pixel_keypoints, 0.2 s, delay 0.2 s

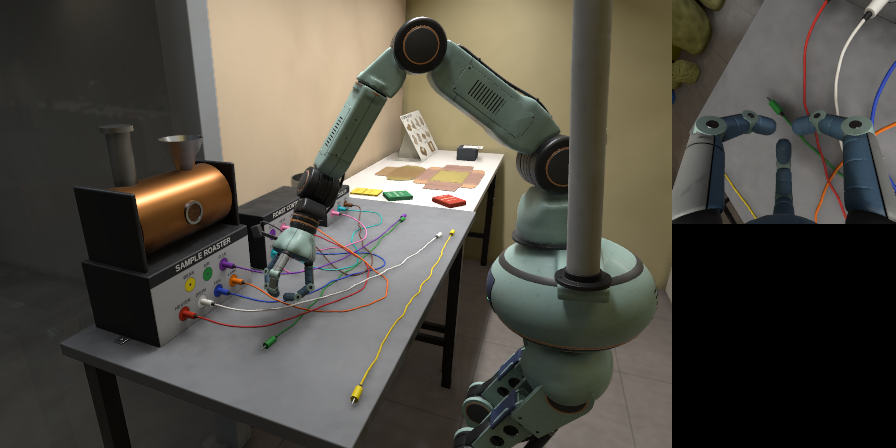R -123 154 921, -33 93 -16, 22 24 94, 20, tips 0 -18 132, 16 9 133, -16 9 132. Base. Camera 534, -1 -94 -34

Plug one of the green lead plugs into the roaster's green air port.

R459541510440621498450625502t500500500i500499500m500500500 B500500500
